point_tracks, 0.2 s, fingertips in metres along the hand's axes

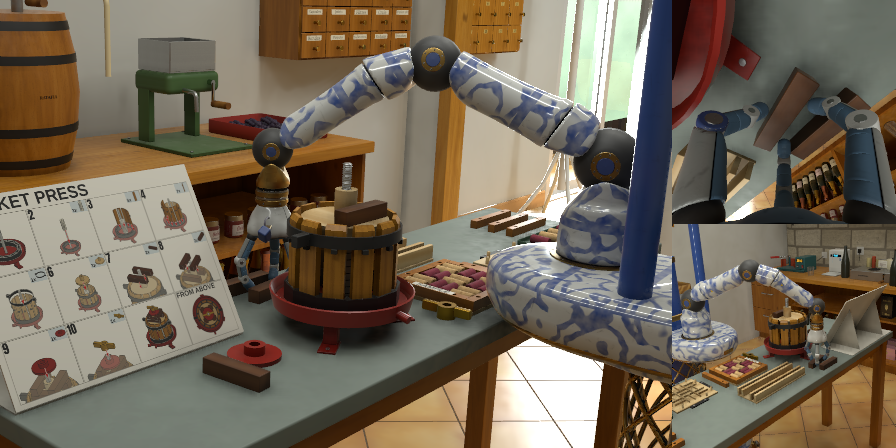R -123 107 1722, -4 97 25, -83 -17 53, 55, tips 0 -29 146, 34 20 147, -34 20 146. Base. Camera 572, 4 -97 -25
0: (270.5, 218.0, 1.692)
1: (285.4, 284.2, 1.702)
2: (253.6, 276.1, 1.742)
3 thumb: (0.000, -0.029, 0.146)
4 index: (0.034, 0.020, 0.147)
5 middle: (-0.034, 0.020, 0.146)
base: (0.000, 0.000, 0.000)

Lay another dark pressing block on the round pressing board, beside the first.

0: (270.5, 219.3, 1.692)
1: (285.4, 285.4, 1.703)
2: (253.4, 277.2, 1.743)
4 index: (0.034, 0.020, 0.146)
